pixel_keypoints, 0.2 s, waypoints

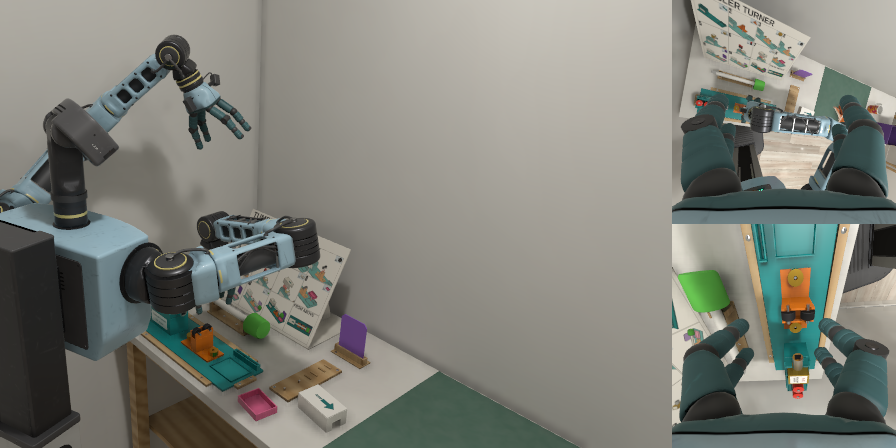R -331 204 1580, -14 90 42, -73 20 -66, 72, tips 19 -44 131, 19 44 131, -19 44 131, -19 -44 131. L -276 -215 1454, 41 78 46, 83 -11 -55, 112, tips 19 66 131, 19 -66 131, -19 -66 131, -19 66 131. Base. Camera 1697, 7 -93 -35

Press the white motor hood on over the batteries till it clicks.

R395575478409627479376644475t500500500i500500500m500500500r500499500 L360302500406359500367375500 B500500500
